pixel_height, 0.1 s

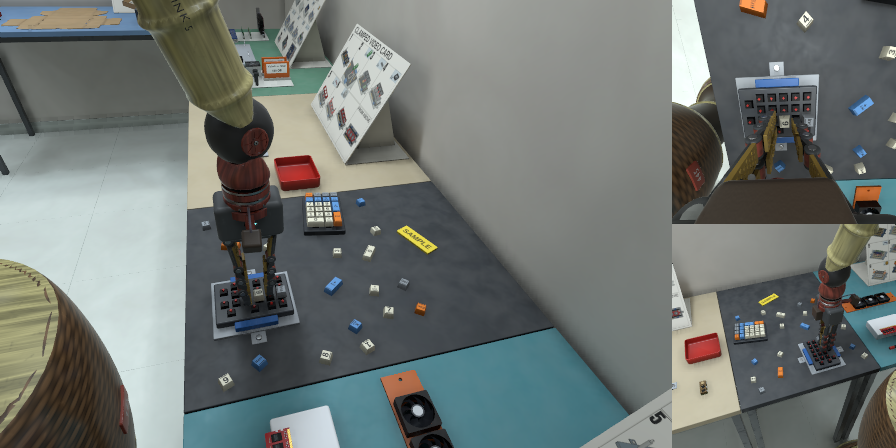R -107 495 450, 0 100 0, 96 0 27, 23. Camera 552, 3 62 78, 100 -5 0

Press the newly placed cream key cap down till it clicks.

R256283060500500500484
